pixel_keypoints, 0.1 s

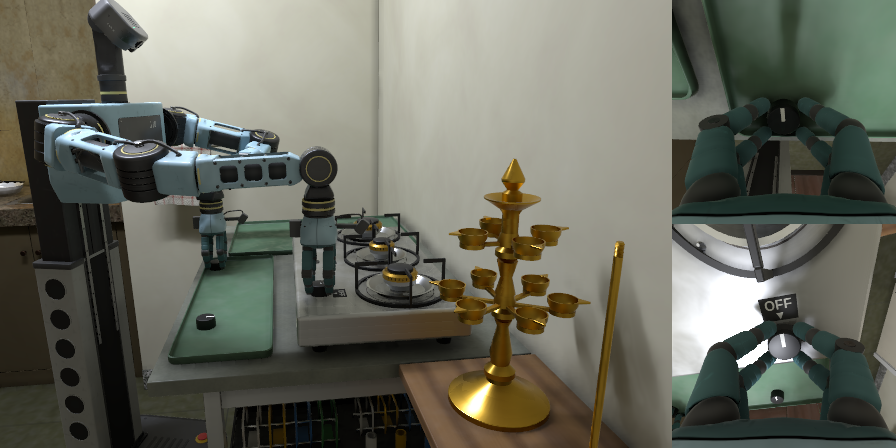R -30 112 925, 1 97 25, -5 25 -97, 16, tips 20 -15 130, 19 17 130, -19 18 130, -19 -16 131. L -318 98 1311, 2 97 25, 12 25 -96, 28, tips 19 22 131, 19 -22 131, -19 -22 131, -19 22 131. Base. Camera 1302, -2 -97 -25

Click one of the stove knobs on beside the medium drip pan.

R475471493478558500475572487t499493500i500506500m500506500r500492500 L376488500379559497381548503t500500500i500499500m500500500r500500500 B500500500
